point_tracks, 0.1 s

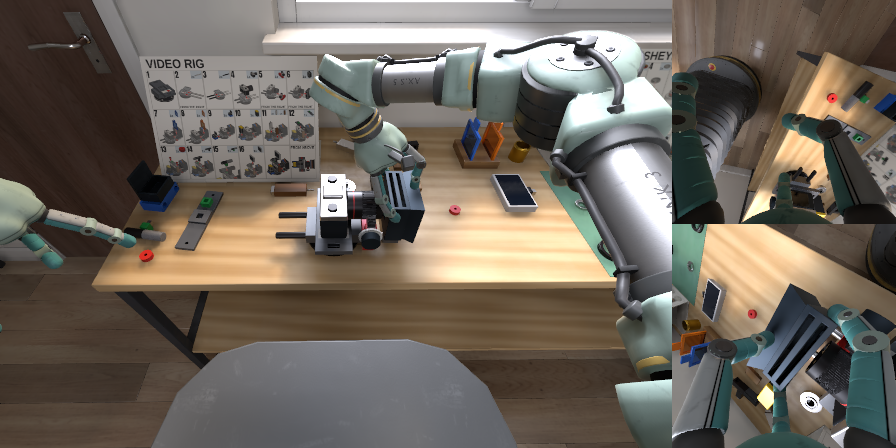R 131 -72 611, 52 55 65, -85 34 40, 86, tips 0 -21 147, 61 26 149, -60 27 149. L -403 57 445, 0 65 76, -78 -48 41, 120, tips 0 6 145, 86 -49 137, -86 -49 138. Base. Head -1 49. Camera 567, 0 -65 -76
0: (374.7, 142.8, 0.533)
1: (427.7, 175.9, 0.590)
2: (377.2, 196.6, 0.632)
3: (0.000, -0.021, 0.147)
4: (0.061, 0.026, 0.149)
5: (-0.060, 0.027, 0.149)
10: (-18.5, 204.7, 0.354)
11: (35.0, 238.2, 0.473)
12: (75.1, 290.5, 0.416)
13: (0.000, 0.006, 0.145)
14: (0.086, -0.049, 0.137)
15: (-0.086, -0.049, 0.138)
base: (0.000, 0.000, 0.000)
head: (-0.018, 0.860)

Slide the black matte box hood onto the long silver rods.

0: (369.8, 142.6, 0.533)
1: (419.6, 177.2, 0.593)
2: (376.5, 195.1, 0.629)
4: (0.046, 0.022, 0.151)
5: (-0.045, 0.024, 0.150)
10: (-18.2, 204.6, 0.353)
11: (35.1, 238.2, 0.473)
12: (75.3, 290.5, 0.416)
14: (0.087, -0.050, 0.137)
